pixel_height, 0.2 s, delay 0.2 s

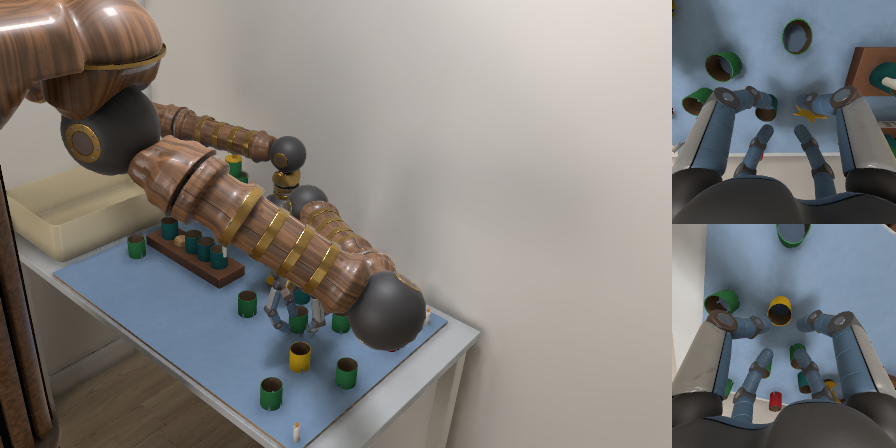R -14 899 1122, 0 100 0, -48 0 88, 55, tips 0 -38 179, 37 0 179, 0 37 178, -38 0 178. L -68 896 1345, -1 100 0, -100 -1 -9, 55, tips 0 37 178, 38 0 179, 0 -38 179, -37 0 179. Base. Camera 1021, 3 50 86, 100 -7 0

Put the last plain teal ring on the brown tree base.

R300319121500500500499t500501500i500500500m500499500r500500500 L300267105500500499501t500500500i500500501m500500500r500500500 B500500500
